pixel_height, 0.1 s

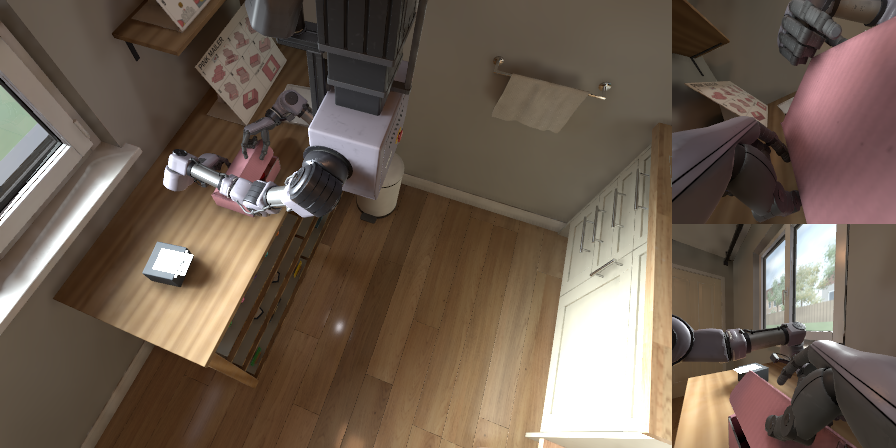R -308 1110 860, -17 67 -73, -88 -44 -20, 25, tips 15 19 125, 23 74 126, 5 44 74, -11 40 66, -27 37 59. L -444 1232 875, 31 93 18, -28 27 -92, 23, tips 15 -20 124, 23 -72 126, 5 -43 74, -11 -40 66, -27 -38 59. Base. Camera 1286, -2 88 47, 100 2 0

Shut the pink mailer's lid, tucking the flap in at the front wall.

R254158158500500500501t498499500i500500500m500500500r500500500l500500500 L223171055500500500501t501500500i500500500m500500499r500500500l500500499
